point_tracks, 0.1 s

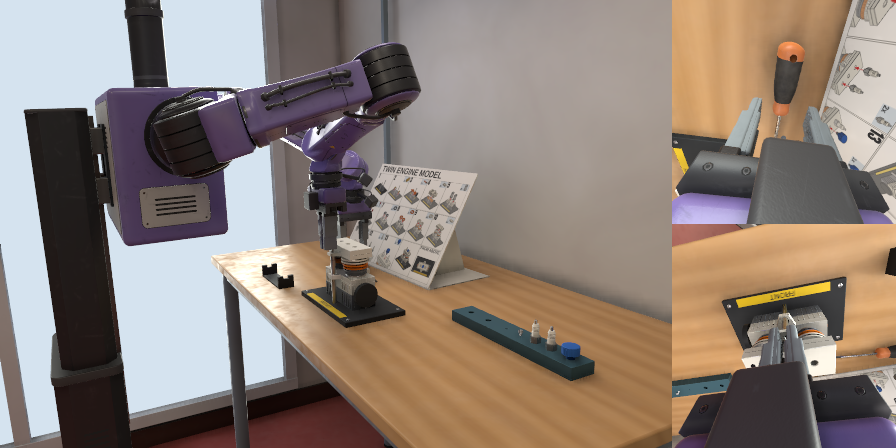R -16 41 1187, 4 98 19, -42 -16 89, 8. L 45 59 1486, 3 98 19, 92 -11 38, 52. Base. Camera 416, -4 -98 -19
0: (325.1, 186.7, 1.164)
1: (330.1, 243.5, 1.175)
2: (324.8, 241.1, 1.200)
10: (350.6, 200.7, 1.463)
11: (363.8, 243.3, 1.500)
12: (339.6, 246.6, 1.472)
base: (0.000, 0.000, 0.000)

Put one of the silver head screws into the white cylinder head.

0: (324.7, 187.8, 1.164)
1: (328.9, 244.3, 1.178)
2: (325.0, 242.5, 1.196)
10: (350.7, 200.9, 1.463)
11: (364.0, 243.4, 1.500)
12: (339.7, 246.7, 1.472)
